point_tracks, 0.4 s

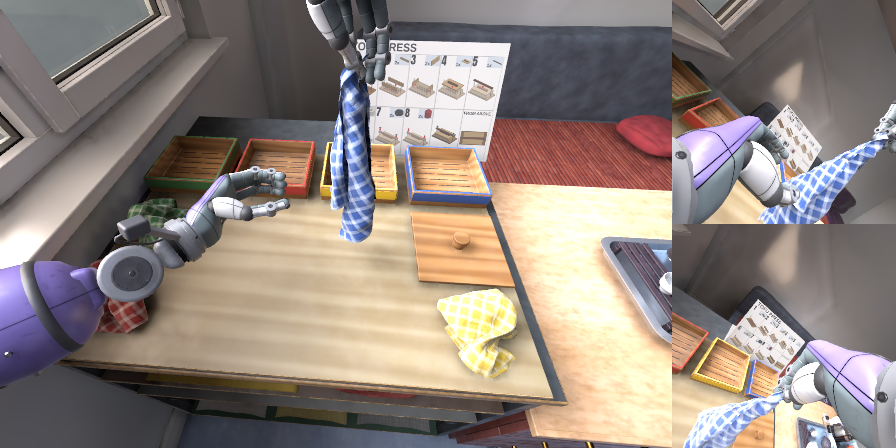R 26 -183 354, 29 61 74, 39 -78 49, 0, tips 12 51 123, 22 49 125, 2 51 127, -13 47 122. L -90 -51 459, 98 -13 17, 21 75 -62, 41, tips 15 -19 124, 21 -75 125, 4 -74 125, -13 -75 122. Base. Head 0 50. Camera 540, 0 -64 -77
0: (326.3, -58.1, 0.265)
1: (353.8, 76.8, 0.349)
2: (359.6, 68.1, 0.359)
3: (0.012, 0.051, 0.123)
4: (0.022, 0.049, 0.125)
5: (0.002, 0.051, 0.127)
6: (-0.013, 0.047, 0.122)
10: (197.2, 199.3, 0.439)
11: (279.5, 204.3, 0.440)
12: (276.2, 177.9, 0.478)
13: (0.015, -0.019, 0.124)
14: (0.021, -0.075, 0.125)
15: (0.004, -0.074, 0.125)
16: (-0.013, -0.075, 0.122)
base: (0.000, 0.000, 0.000)
head: (0.002, 0.872)

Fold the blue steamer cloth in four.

0: (326.1, -58.0, 0.265)
1: (353.8, 76.8, 0.349)
2: (359.6, 68.1, 0.359)
3: (0.021, 0.087, 0.099)
4: (0.018, 0.023, 0.111)
5: (0.006, 0.034, 0.118)
10: (197.3, 199.3, 0.439)
11: (279.6, 204.2, 0.440)
12: (276.4, 178.0, 0.478)
15: (0.004, -0.075, 0.125)
head: (0.001, 0.872)
